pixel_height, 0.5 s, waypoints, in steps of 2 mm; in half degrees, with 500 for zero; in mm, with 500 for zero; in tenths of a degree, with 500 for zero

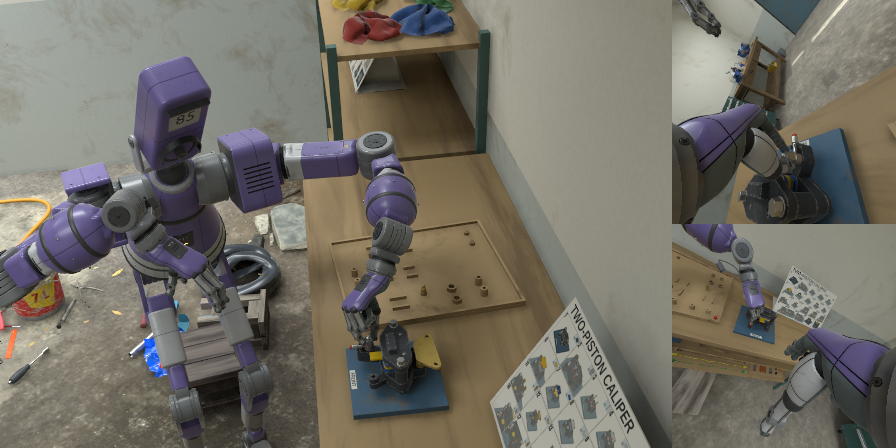R -344 925 1170, 1 100 0, 95 -1 -32, 96, tips 15 -12 123, 21 106 124, 4 106 125, -13 107 122. L -14 1103 1216, 17 91 -37, 86 5 50, 3, tips 16 -33 124, 16 -59 125, 6 -45 63, -10 -43 55. Base. Camera 2014, -4 55 83, 100 7 0

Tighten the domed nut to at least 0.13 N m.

R196294545 L367337456501465500503t500502500i501497500m500500500r500501501 B500500500
